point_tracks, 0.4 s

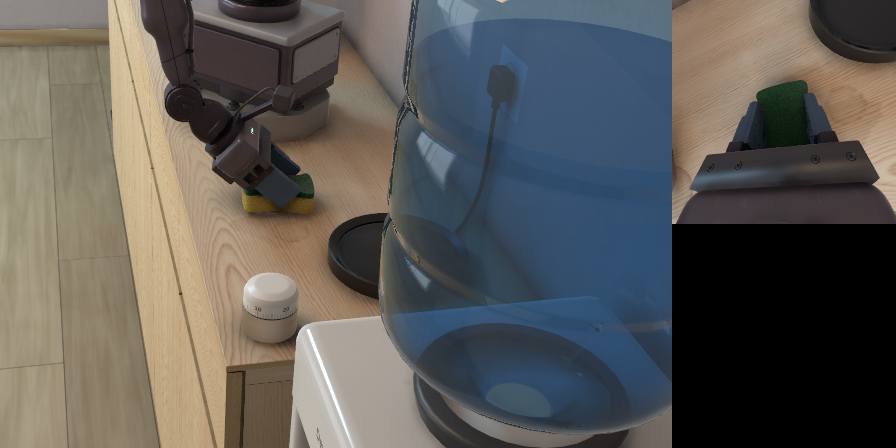R -70 -57 1355, 71 58 39, 5 52 -85, 48. Camera 688, 8 -85 -52
0: (218.4, 128.0, 1.308)
1: (284.4, 170.2, 1.384)
2: (284.5, 193.9, 1.326)

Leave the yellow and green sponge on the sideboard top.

0: (207.9, 104.8, 1.334)
1: (273.2, 147.5, 1.409)
2: (272.9, 169.5, 1.353)
